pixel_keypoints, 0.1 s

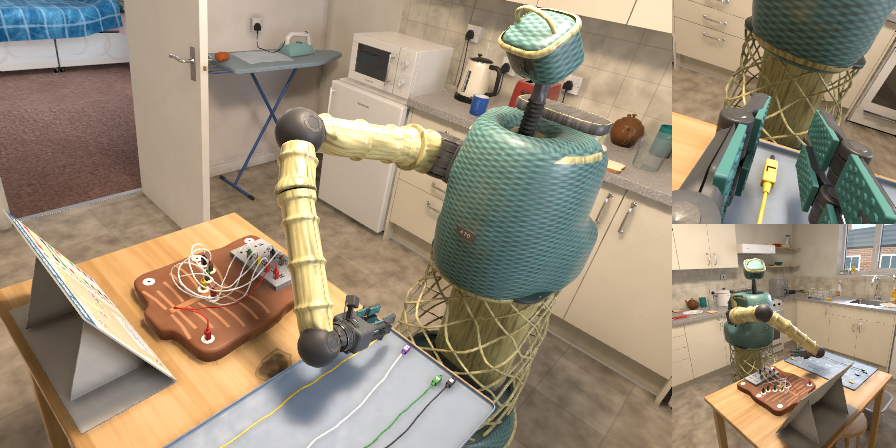R 105 230 1146, 61 -7 79, 74 42 -53, 33. Base. Camera 846, 12 -85 -51

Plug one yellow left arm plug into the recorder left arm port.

R513664507536639503549653508 B500500500
